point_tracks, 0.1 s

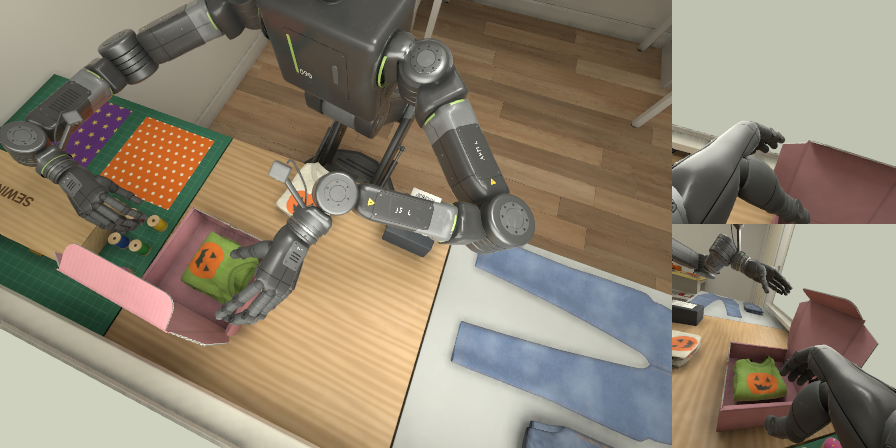R -449 -35 687, 52 38 77, 51 58 -63, 56, tips 15 11 124, 21 83 126, 4 83 125, -13 84 121, -28 86 110. L -171 95 498, -85 35 40, -5 -80 60, 93, tips 15 7 124, 21 -101 126, 4 -101 126, -13 -101 122, -28 -101 104. Base. Camera 779, -1 -37 -93
0: (74.4, 182.0, 0.595)
1: (135.2, 198.7, 0.711)
2: (138.5, 217.2, 0.663)
3: (0.015, 0.011, 0.124)
4: (0.021, 0.083, 0.126)
5: (0.004, 0.083, 0.125)
6: (-0.013, 0.084, 0.121)
7: (-0.028, 0.086, 0.110)
10: (288.3, 258.9, 0.450)
11: (236.1, 251.4, 0.532)
12: (225.1, 314.9, 0.464)
13: (0.015, 0.007, 0.124)
14: (0.021, -0.101, 0.126)
15: (0.004, -0.101, 0.126)
16: (-0.013, -0.101, 0.122)
17: (-0.028, -0.101, 0.104)
base: (0.000, 0.000, 0.000)

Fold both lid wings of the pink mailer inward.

0: (63.6, 177.6, 0.592)
1: (131.3, 192.7, 0.704)
2: (128.6, 214.8, 0.650)
3: (0.015, 0.009, 0.124)
4: (0.021, 0.085, 0.126)
5: (0.004, 0.086, 0.125)
6: (-0.013, 0.086, 0.121)
7: (-0.027, 0.088, 0.110)
10: (292.0, 271.0, 0.448)
11: (236.0, 256.1, 0.524)
12: (227.3, 323.2, 0.466)
13: (0.015, 0.006, 0.125)
17: (-0.028, -0.101, 0.105)
